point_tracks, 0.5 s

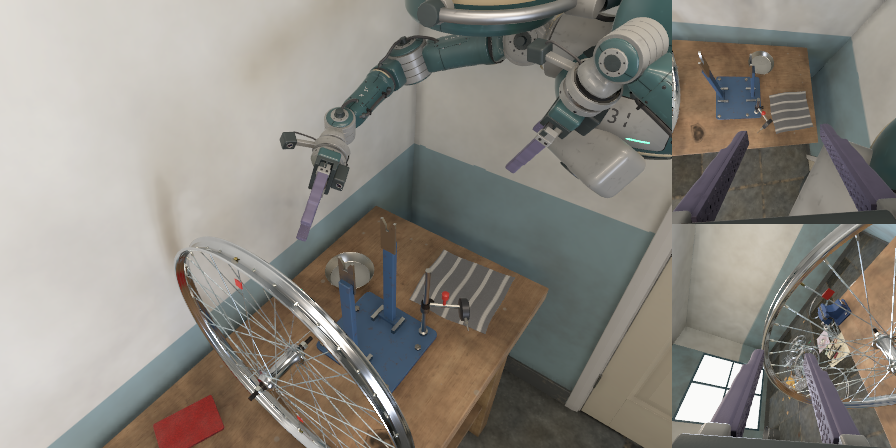R -51 3 800, -26 82 -51, -20 47 86, 44. L 304 -124 763, -13 32 94, 61 -72 33, 80. Camera 2002, -7 -73 -68
0: (323.7, 169.4, 0.861)
1: (307.2, 215.6, 0.772)
2: (301.7, 233.7, 0.827)
10: (572.3, 102.8, 0.650)
11: (541.8, 124.1, 0.780)
12: (511.7, 166.3, 0.746)

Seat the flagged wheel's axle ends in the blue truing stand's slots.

0: (323.8, 184.6, 0.857)
1: (285.8, 217.6, 0.765)
2: (288.6, 242.3, 0.814)
10: (572.2, 102.6, 0.651)
11: (541.8, 124.2, 0.780)
12: (511.7, 166.3, 0.746)
